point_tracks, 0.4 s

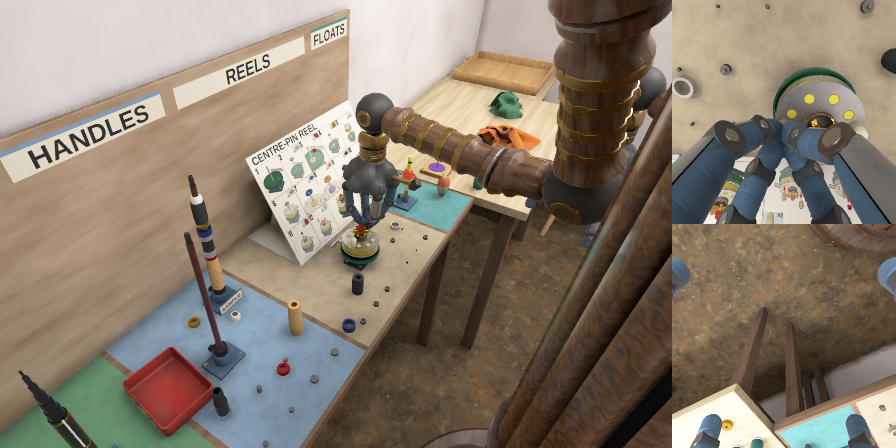R 559 -31 955, 0 78 63, -95 -20 24, 195, tips 0 -110 179, 109 0 179, 0 109 179, -109 0 179. L 81 -11 1053, 0 78 63, 21 61 -76, 0, tips 0 9 180, 12 -1 180, 0 -11 180, -12 -1 180. Base. Camera 764, 0 -78 -63
0: (602.6, 163.6, 0.880)
1: (634.8, 218.5, 0.929)
2: (531.0, 200.7, 0.982)
3: (0.000, -0.110, 0.179)
4: (0.109, 0.000, 0.179)
5: (0.000, 0.109, 0.179)
6: (-0.109, 0.000, 0.179)
10: (370.1, 178.0, 0.977)
11: (368.6, 221.0, 1.045)
12: (366.5, 216.1, 1.060)
13: (0.000, 0.009, 0.180)
14: (0.012, -0.001, 0.180)
15: (0.000, -0.011, 0.180)
16: (-0.012, -0.001, 0.180)
base: (0.000, 0.000, 0.000)

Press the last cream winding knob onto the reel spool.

0: (602.7, 163.6, 0.880)
1: (634.9, 218.5, 0.929)
2: (531.1, 200.7, 0.981)
10: (370.2, 176.8, 0.975)
11: (368.8, 220.0, 1.043)
12: (366.6, 215.1, 1.058)
13: (0.000, 0.001, 0.176)
14: (0.000, 0.000, 0.174)
15: (0.000, 0.000, 0.174)
16: (0.000, 0.000, 0.174)
